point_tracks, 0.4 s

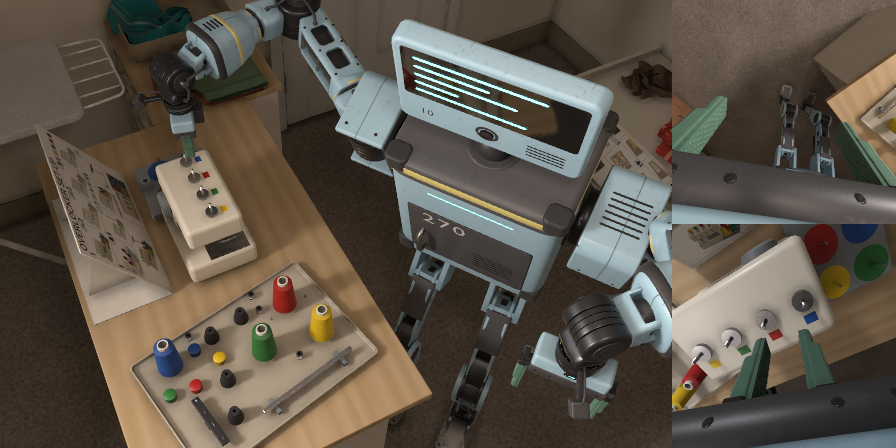R -333 -178 1583, -1 62 79, -21 -77 60, 30. L 343 266 1093, -2 61 79, -90 -36 25, 110. Base. Camera 1430, 1 -61 -79
0: (179.4, 105.0, 1.488)
1: (189.3, 152.5, 1.568)
2: (187.5, 136.9, 1.598)
10: (576.1, 357.4, 0.998)
11: (513.4, 375.5, 1.109)
12: (594.6, 410.1, 1.077)
base: (0.000, 0.000, 0.000)

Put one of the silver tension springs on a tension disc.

0: (204.6, 140.6, 1.442)
1: (213.3, 187.6, 1.521)
2: (211.4, 170.8, 1.552)
10: (576.0, 357.8, 0.998)
11: (513.4, 375.9, 1.109)
12: (594.5, 410.5, 1.077)
